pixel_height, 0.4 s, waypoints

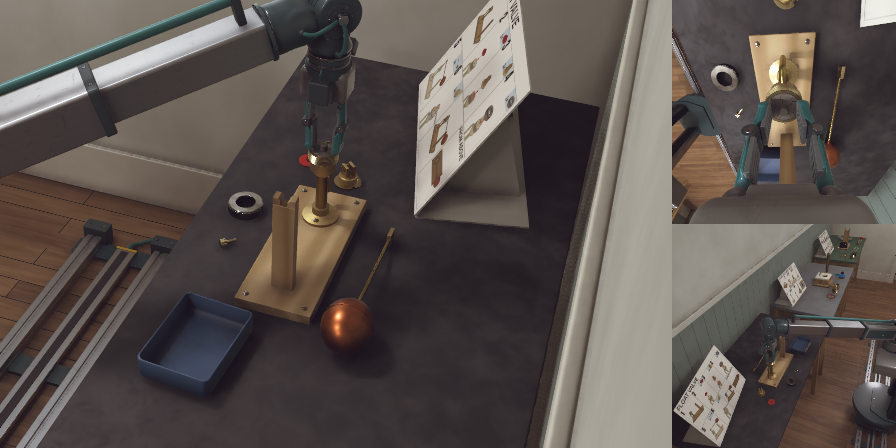R 31 924 1351, 0 100 -1, 95 0 -30, 29. Camera 1092, 3 63 78, 100 -5 0

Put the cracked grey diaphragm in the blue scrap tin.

R324139168500500500479
